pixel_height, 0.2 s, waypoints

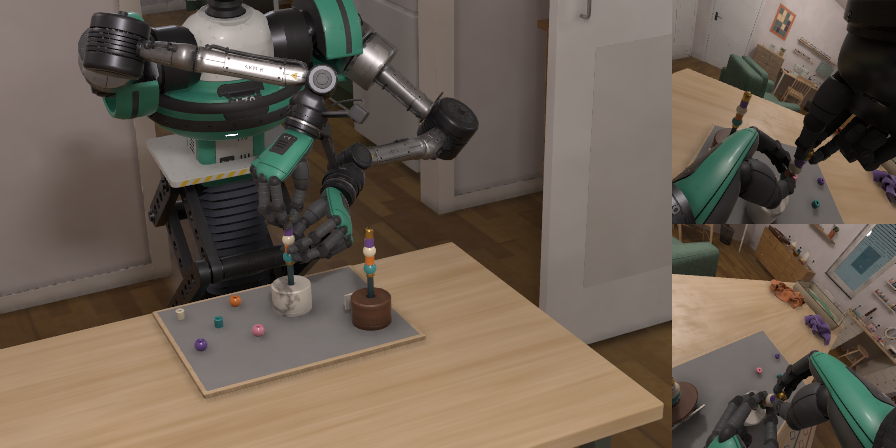R -108 717 1614, 1 100 0, -72 1 -70, 4, tips 15 36 124, 23 55 125, 6 55 125, -10 43 56, -22 42 51. L -102 770 1615, -76 42 -50, -55 -1 83, 9, tips 15 -33 124, 23 -56 125, 7 -58 125, -10 -43 56, -22 -42 51. Base. Camera 884, -2 41 91, 100 4 0

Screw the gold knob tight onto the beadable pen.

R286219166502560502496t502513495i498493497m500495498r500500500l500500500 L292248113500500500491t500491497i499505498m499505498r499500500l501501500 B500500500
